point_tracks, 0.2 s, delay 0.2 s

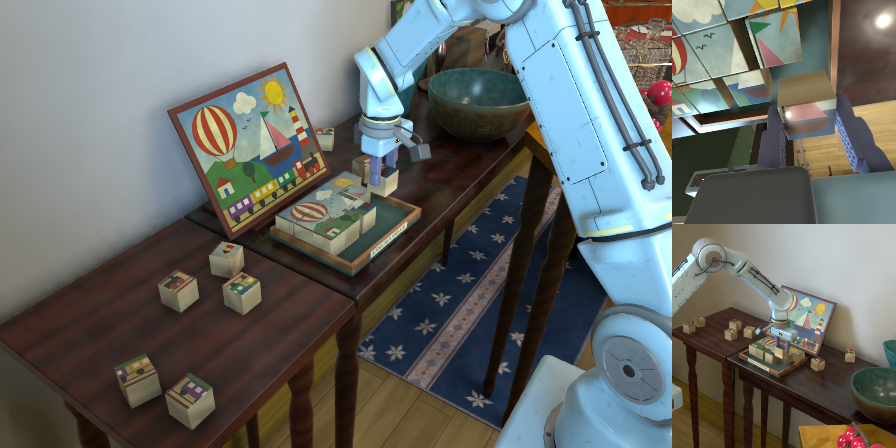R 72 -81 1007, -2 83 56, 60 -44 67, 38. Base. Camera 595, 1 -82 -57
0: (380.2, 112.3, 0.939)
1: (366.8, 183.1, 0.987)
2: (385.1, 170.1, 1.026)
base: (0.000, 0.000, 0.000)

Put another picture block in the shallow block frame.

0: (379.2, 129.6, 0.956)
1: (372.0, 194.1, 1.017)
2: (378.5, 189.2, 1.031)
